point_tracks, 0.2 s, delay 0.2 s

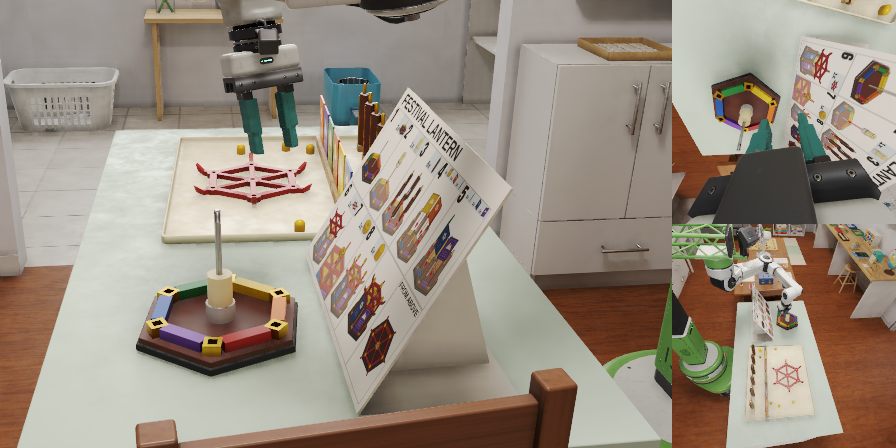R -84 -111 1122, 15 96 23, 89 -23 39, 39. Base. Camera 557, 2 -92 -39
0: (257.4, 50.5, 1.094)
1: (252.0, 144.7, 1.110)
2: (292.3, 136.4, 1.133)
base: (0.000, 0.000, 0.000)

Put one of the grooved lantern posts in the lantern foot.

0: (303.8, 37.2, 1.170)
1: (293.6, 124.6, 1.196)
2: (331.9, 118.5, 1.214)
